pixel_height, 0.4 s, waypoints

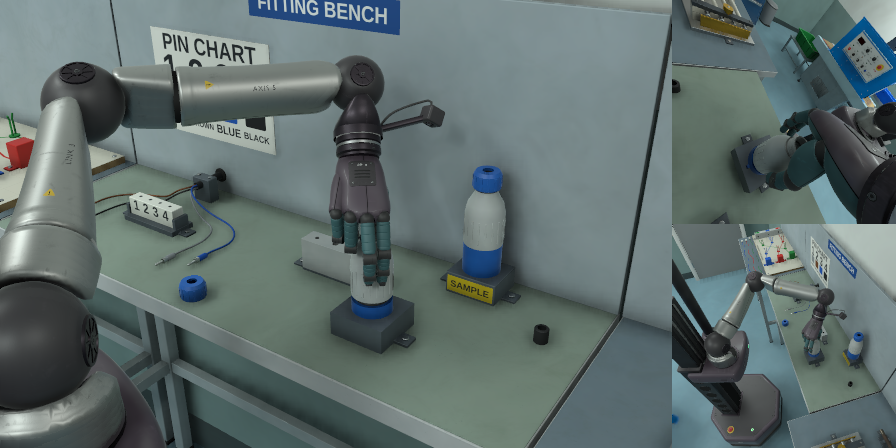R 36 490 852, -1 100 0, 3 0 -100, 67, tips 15 6 124, 24 88 126, 7 88 126, -10 40 66, -22 40 58. Base. Camera 604, -1 45 89, 100 3 0

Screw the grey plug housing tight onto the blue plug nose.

R373258115501380500501t500500500i500500500m500500500r500500500l500500501 B500500500
